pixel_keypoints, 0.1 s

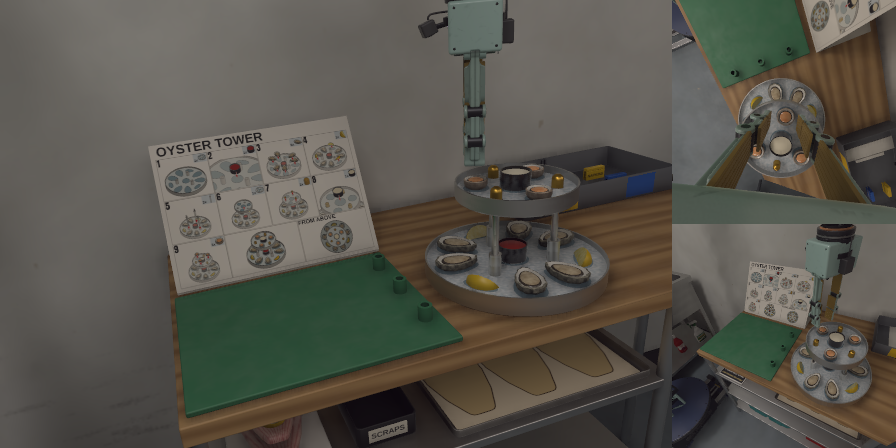R 240 -135 953, 10 92 38, 19 -40 90, 52. Base. Camera 505, -9 -92 -38

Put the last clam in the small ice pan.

R625250469625367468625353471 B500500500
